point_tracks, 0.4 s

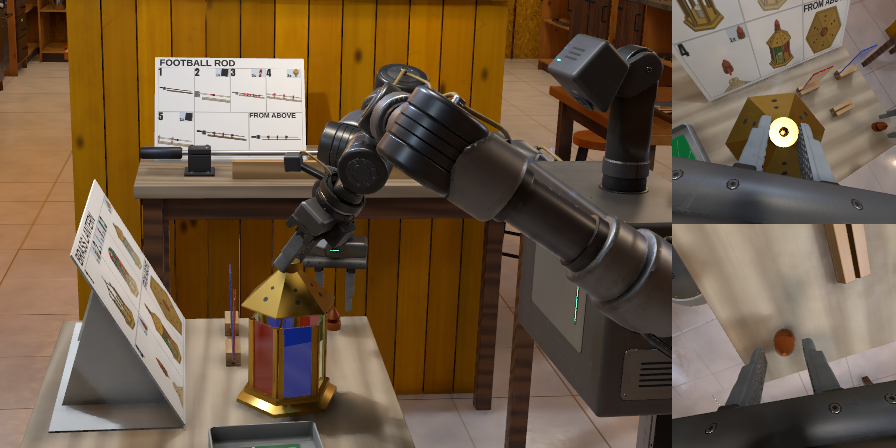R -3 141 1974, -2 96 29, -100 -3 3, 40. L -67 52 1647, -53 66 52, 52 -23 82, 29. Camera 1559, 3 -96 -28
0: (334.6, 237.8, 1.940)
1: (350.0, 302.8, 1.973)
2: (316.4, 301.6, 1.975)
10: (332.6, 203.5, 1.584)
11: (298.6, 253.8, 1.667)
12: (280.2, 262.2, 1.627)

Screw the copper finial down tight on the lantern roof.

0: (334.3, 254.7, 1.949)
1: (349.5, 319.2, 1.982)
2: (316.1, 317.9, 1.984)
10: (332.0, 217.5, 1.589)
11: (292.8, 269.4, 1.660)
12: (285.3, 273.0, 1.644)
